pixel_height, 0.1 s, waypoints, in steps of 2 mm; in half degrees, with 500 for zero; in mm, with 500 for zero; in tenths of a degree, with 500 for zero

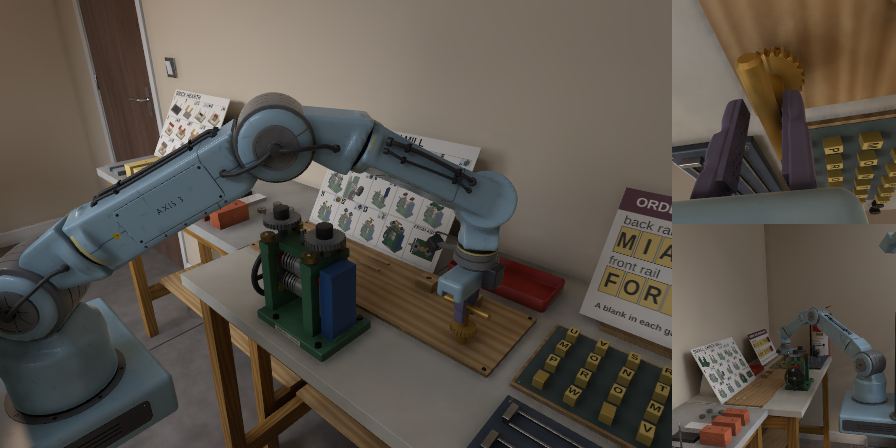R 221 442 603, 0 100 -1, 70 0 71, 25. Base. Camera 1369, 0 42 91, 100 1 0

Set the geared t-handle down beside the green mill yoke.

R468306464500501500475 B500501500
